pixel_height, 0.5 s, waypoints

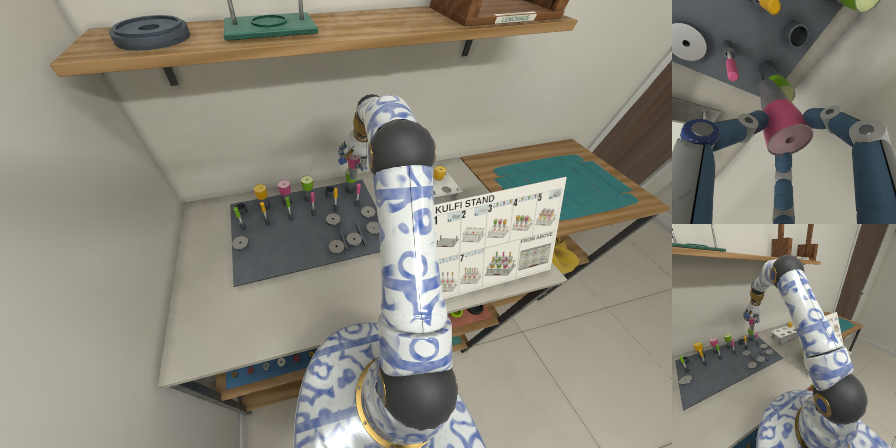R 63 561 752, -9 90 43, -37 -44 82, 39, tips 0 -25 145, 25 15 146, -25 14 146. Base. Head -14 50. Camera 763, 0 77 64, 100 0 0

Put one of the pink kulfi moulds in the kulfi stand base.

R407157181506534500485t500509497i483494494m518494493 B500500500
